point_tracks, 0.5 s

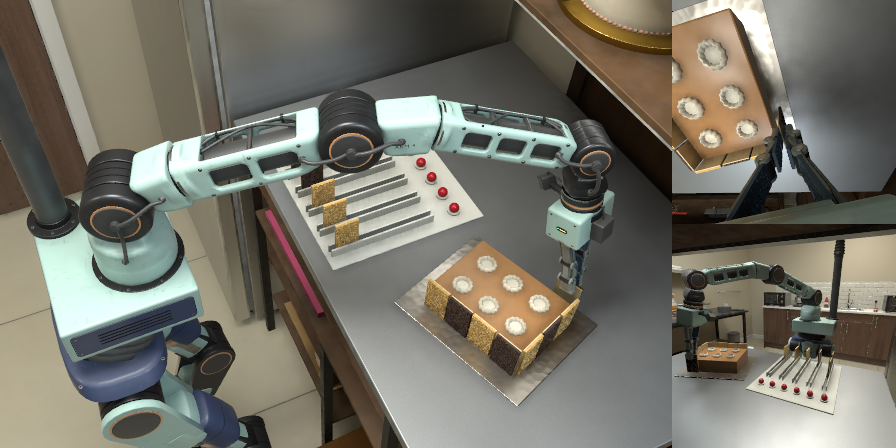R 402 95 1287, 12 73 67, 73 -53 44, 7. Base. Camera 1140, 1 -64 -77
0: (576.9, 227.9, 1.206)
1: (565.7, 283.2, 1.281)
2: (575.0, 274.5, 1.293)
base: (0.000, 0.000, 0.000)

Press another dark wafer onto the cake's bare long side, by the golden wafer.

0: (572.4, 234.8, 1.204)
1: (560.0, 290.0, 1.278)
2: (569.7, 280.9, 1.291)
